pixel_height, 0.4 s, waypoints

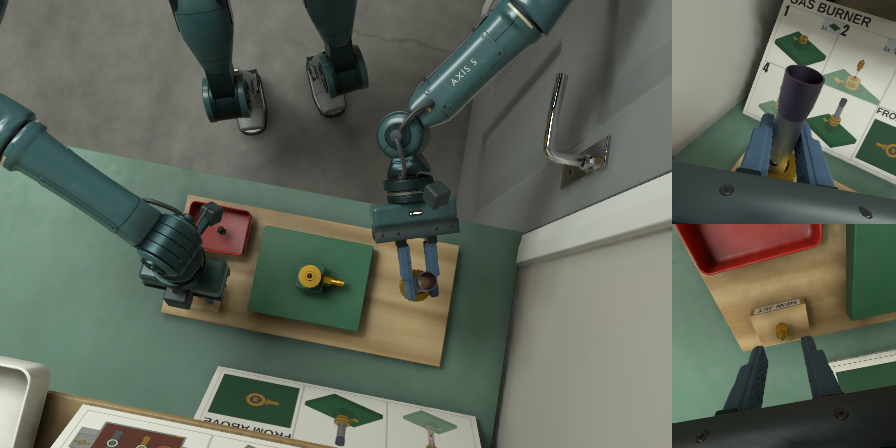R -208 938 34, -5 97 -24, 98 0 -20, 34. L 120 834 36, 13 27 -95, -99 0 -14, 21. Base. Camera 1016, 0 99 15, 100 0 0

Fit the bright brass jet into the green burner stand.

R197293067500499500492 L420287183500500500489 B500500500
